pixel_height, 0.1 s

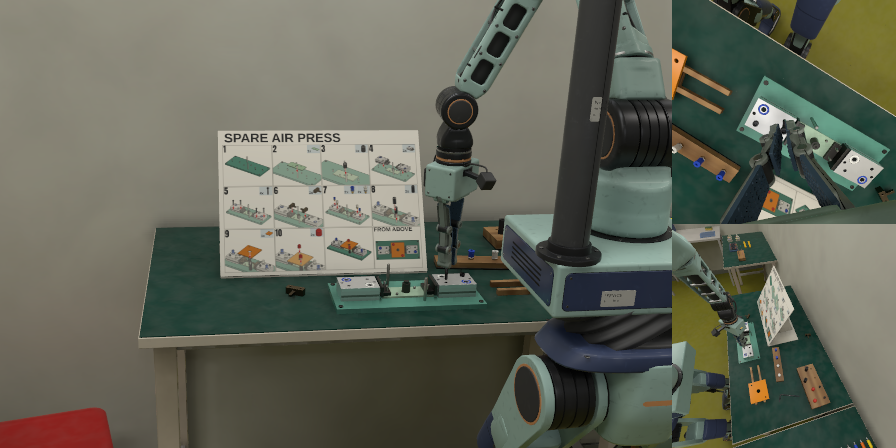R 225 557 1454, 2 100 2, -59 3 -81, 8. Base. Camera 649, 1 33 95, 100 -3 0

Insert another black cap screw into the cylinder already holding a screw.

R446257086500500500492 B500500500
